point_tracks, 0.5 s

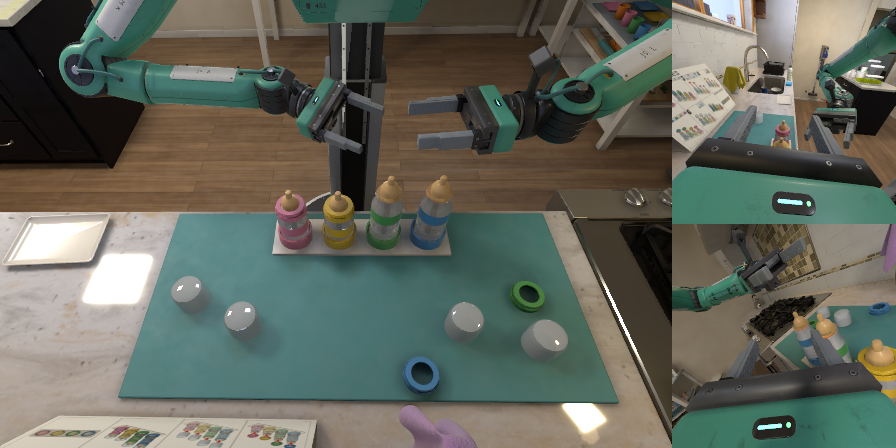R 57 -178 691, 86 43 -27, -49 85 -21, 77. L 127 -149 556, -100 7 5, -1 -74 67, 79. Base. Camera 668, -2 -60 -80
0: (311.2, 104.9, 0.723)
1: (378.1, 106.7, 0.701)
2: (353.5, 148.3, 0.681)
10: (502.2, 116.0, 0.549)
11: (414.8, 105.2, 0.589)
12: (426.0, 142.5, 0.523)
base: (0.000, 0.000, 0.000)

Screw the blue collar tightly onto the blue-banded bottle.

0: (356.8, 109.4, 0.757)
1: (415.7, 133.2, 0.727)
2: (378.3, 162.3, 0.711)
10: (516.2, 155.2, 0.518)
11: (428.6, 156.5, 0.598)
12: (429.0, 191.1, 0.523)
